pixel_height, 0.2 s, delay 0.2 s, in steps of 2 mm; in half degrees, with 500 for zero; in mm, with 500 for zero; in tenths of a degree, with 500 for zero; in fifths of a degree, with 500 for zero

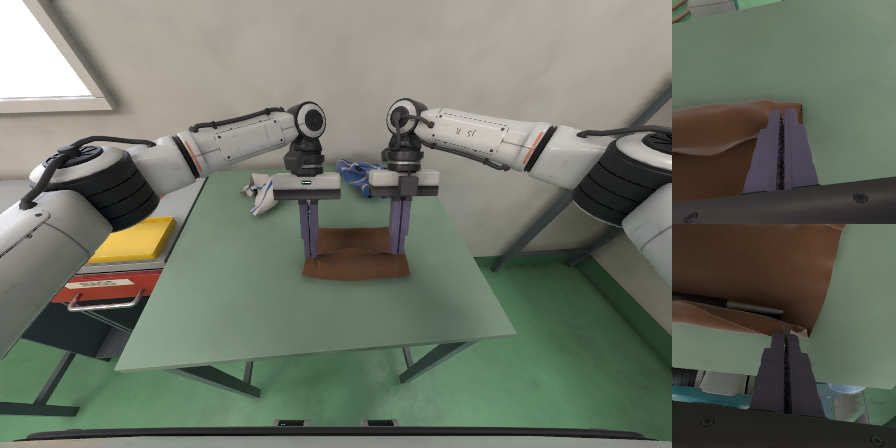R 134 402 291, 0 87 -50, 100 1 2, 2. L -55 405 285, 1 87 -50, -100 -1 -3, 3. Base. Head 0 48. Camera 1316, 0 74 67, 100 0 0

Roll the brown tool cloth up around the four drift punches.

R395246454498500499502 L310250453498500500502 B500500500
